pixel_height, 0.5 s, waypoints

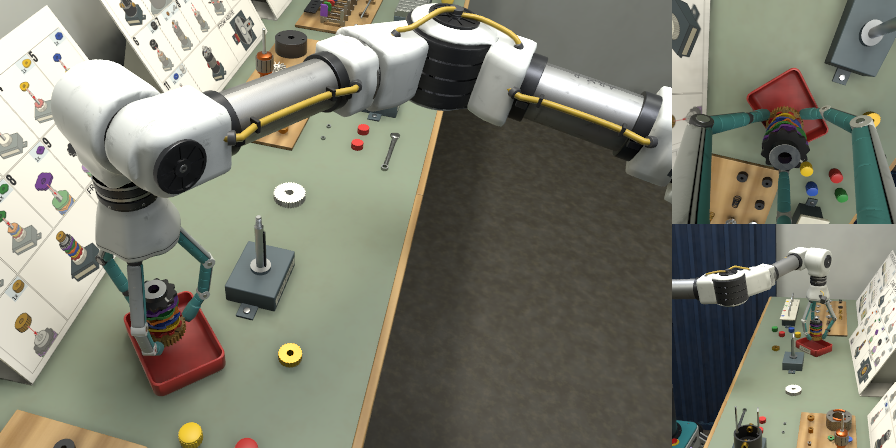R -175 588 442, 1 100 0, 88 -1 -47, 46, tips 0 -28 198, 25 16 199, -27 15 199. Base. Camera 643, 4 68 73, 100 -5 0

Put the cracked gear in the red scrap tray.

R164338022500500500485t500514496i479490494m523490493 B500501500
